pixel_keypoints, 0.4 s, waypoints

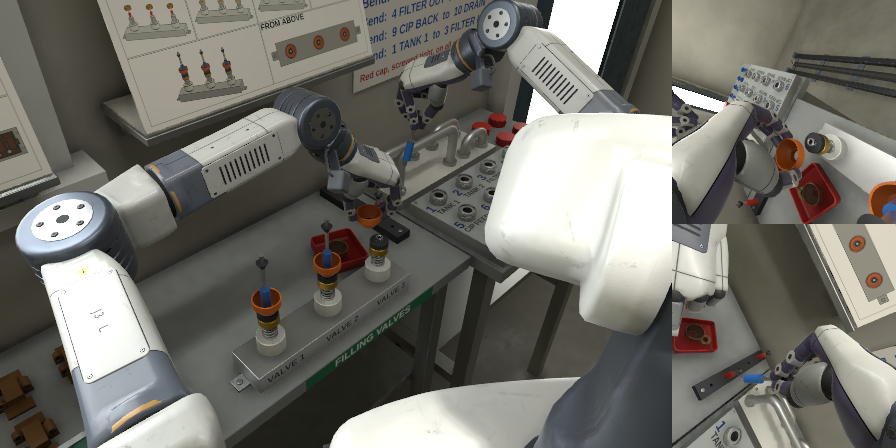R 138 -178 937, -3 62 79, -95 -26 17, 0, tips 15 38 125, 23 47 124, 6 52 126, -10 41 60, -22 40 55. L 54 -20 880, -6 65 76, -96 16 -22, 34, tips 15 -21 124, 24 -71 125, 6 -70 125, -10 -43 56, -22 -42 51. Base. Camera 1484, 0 -79 -61

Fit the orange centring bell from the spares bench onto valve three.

R589257501585348500571343501t502506498i500502500m500498499r500500500l500500500 L553412492532497495556492489t501488498i499507498m500505499r500500500l500500500 B500500500
